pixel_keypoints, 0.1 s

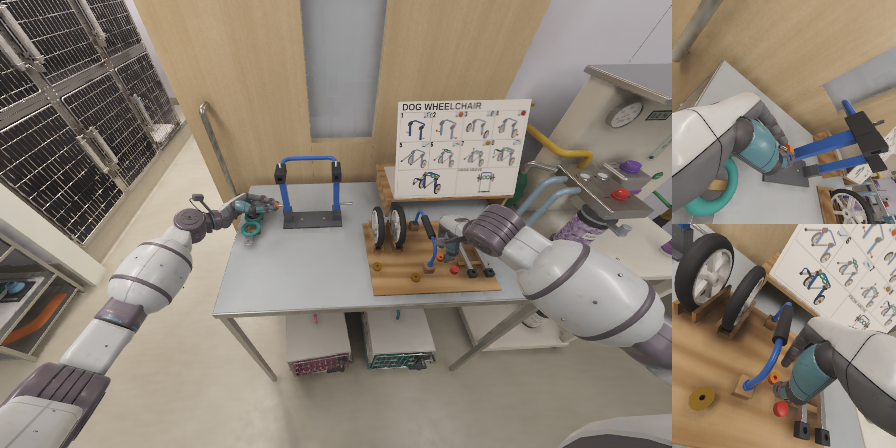R 328 80 752, 9 68 73, 6 -73 68, 17, tips 21 32 153, 23 84 155, 9 54 93. L -218 -61 849, 99 5 10, 6 53 -84, 4, tips 24 -42 153, 23 -77 155, 9 -56 79. Head -3 47. Camera 1536, 0 -68 -73

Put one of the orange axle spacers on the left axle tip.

R617497500608547496605529504t500501500i499500500m500500500 L402469501437474506438471496t502485495i503515496m500500500
